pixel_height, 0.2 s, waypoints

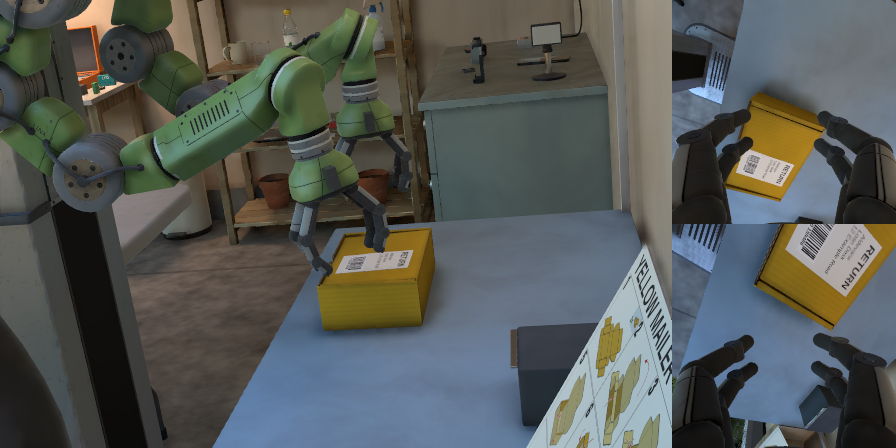R -45 452 1274, 18 98 -2, 92 -16 36, 66, tips 18 -41 147, 18 41 147, -18 41 146, -18 -40 147. L 5 442 1561, 1 100 -1, 98 -1 18, 74, tips 18 45 146, 18 -45 146, -18 -45 147, -18 45 147. Base. Camera 594, -4 30 95, 99 13 0

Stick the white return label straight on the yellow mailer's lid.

R346251142500500500501t500500500i500500500m500501500r500499500 L377177155500482501501t500500500i500500500m500501500r500500500 B500500500
